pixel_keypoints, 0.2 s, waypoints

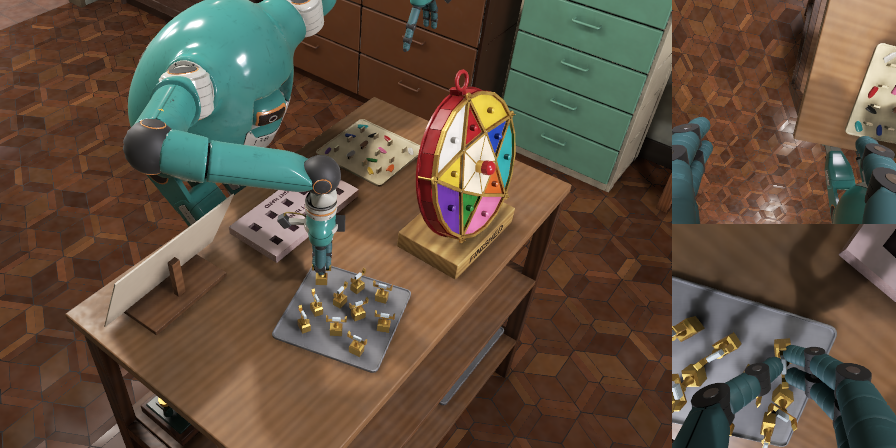R -29 83 1404, -1 73 68, 3 -68 73, 0, tips 0 -9 145, 12 8 146, -12 8 146. L 218 -500 1823, -1 73 68, -50 59 -64, 126, tips 0 75 145, 12 -74 147, -12 -74 147. Base. Camera 1090, 2 -73 -68

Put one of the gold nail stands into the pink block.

R483468515485539513483526515t500508496i500493497m500493497 L586151500 B500500500
